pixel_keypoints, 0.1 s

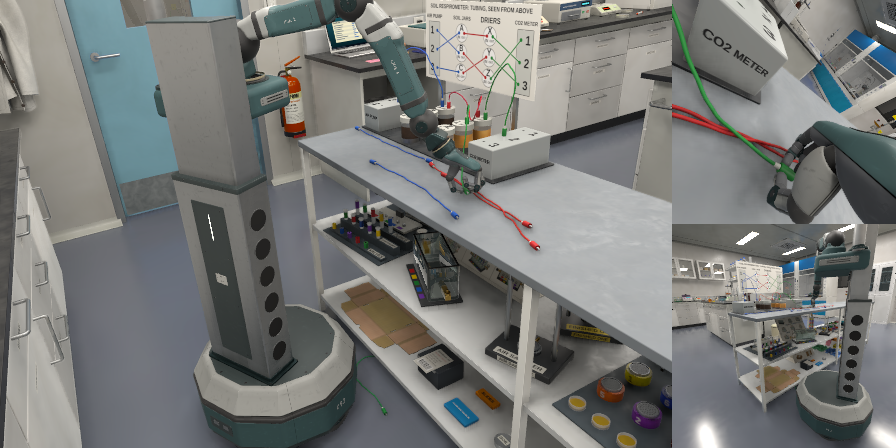R 362 -81 1511, 7 93 36, 98 -1 -18, 3, tips 18 33 106, 19 59 107, 6 43 69. Base. Camera 1437, -8 -89 -44

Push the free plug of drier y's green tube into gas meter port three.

R625392511623455499628455502t500501499i500497499m500501498 B500500500
